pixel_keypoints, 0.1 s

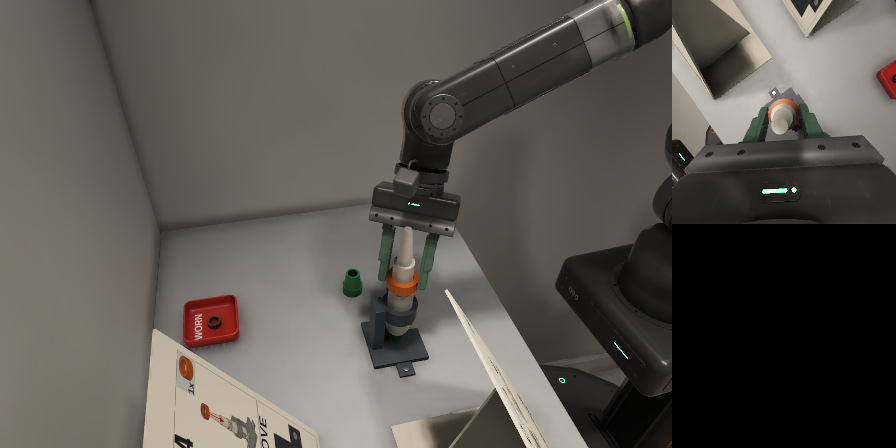R 93 71 695, -13 95 28, -95 -20 23, 43. Camera 652, 0 -76 -65

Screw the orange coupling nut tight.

R587451497584584498547566502
